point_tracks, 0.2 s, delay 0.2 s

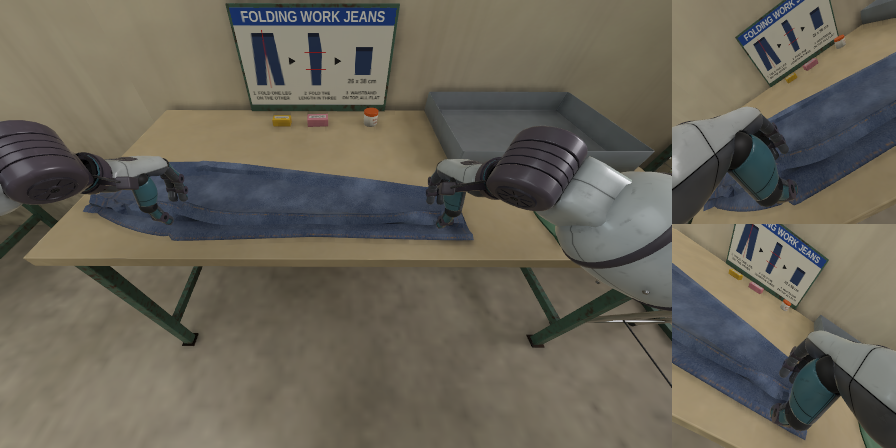R 232 -34 578, -1 59 81, 1 -81 59, 48, tips 22 24 153, 30 92 155, 5 92 155. L -375 -42 585, 1 59 81, 0 81 -59, 47, tips 21 -24 153, 30 -92 155, 6 -92 155. Base. Head 0 49. Camera 1312, 0 -66 -75
0: (459.1, 167.7, 0.481)
1: (441.1, 220.1, 0.559)
2: (434.3, 196.9, 0.598)
3: (0.022, 0.024, 0.153)
4: (0.030, 0.092, 0.155)
5: (0.005, 0.092, 0.155)
10: (138.4, 164.0, 0.489)
11: (165.6, 216.4, 0.565)
12: (176.9, 193.9, 0.605)
13: (0.021, -0.024, 0.153)
14: (0.030, -0.092, 0.155)
15: (0.006, -0.092, 0.155)
base: (0.000, 0.000, 0.000)
head: (0.001, 0.849)

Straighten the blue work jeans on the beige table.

0: (421.6, 160.9, 0.513)
1: (410.4, 213.3, 0.585)
2: (405.3, 191.2, 0.630)
3: (0.022, 0.022, 0.153)
4: (0.030, 0.095, 0.155)
5: (0.005, 0.093, 0.155)
10: (152.5, 158.3, 0.519)
11: (174.6, 210.9, 0.590)
12: (186.2, 189.1, 0.635)
13: (0.021, -0.022, 0.153)
14: (0.030, -0.095, 0.155)
15: (0.005, -0.094, 0.155)
